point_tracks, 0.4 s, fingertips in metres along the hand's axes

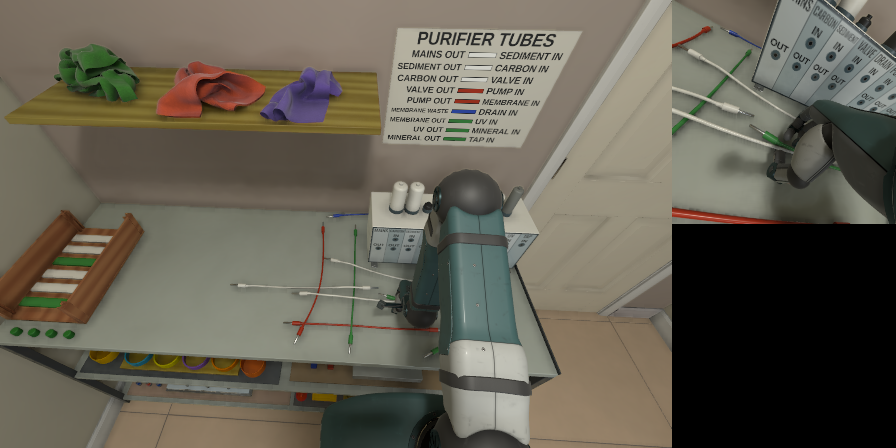R 191 248 965, -19 59 79, 35 -71 61, 11, tips 18 29 107, 18 65 108, 6 43 74. Base. Head 2 48. Camera 1710, 0 -67 -74
0: (409.1, 284.7, 0.870)
1: (393.7, 305.0, 0.955)
2: (395.8, 296.7, 0.974)
3 thumb: (0.018, 0.029, 0.107)
4 index: (0.018, 0.065, 0.108)
5 middle: (0.006, 0.043, 0.074)
base: (0.000, 0.000, 0.000)
head: (0.036, 0.839)

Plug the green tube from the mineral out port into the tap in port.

0: (406.8, 273.9, 0.916)
1: (390.3, 298.6, 0.985)
2: (392.9, 291.9, 1.007)
3 thumb: (0.017, 0.028, 0.107)
4 index: (0.018, 0.065, 0.107)
5 middle: (0.006, 0.044, 0.074)
